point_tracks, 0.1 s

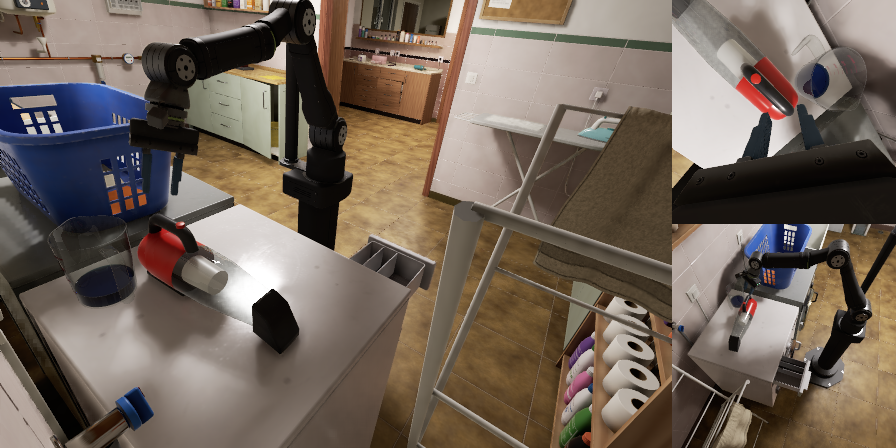R -341 -71 645, -20 96 22, -82 -4 -57, 38. Camera 505, 9 -86 -51
0: (164.8, 123.5, 0.619)
1: (175.8, 188.0, 0.662)
2: (142.4, 185.0, 0.629)

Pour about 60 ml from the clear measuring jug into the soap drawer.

0: (148.0, 127.9, 0.601)
1: (161.9, 194.2, 0.641)
2: (126.9, 190.9, 0.617)
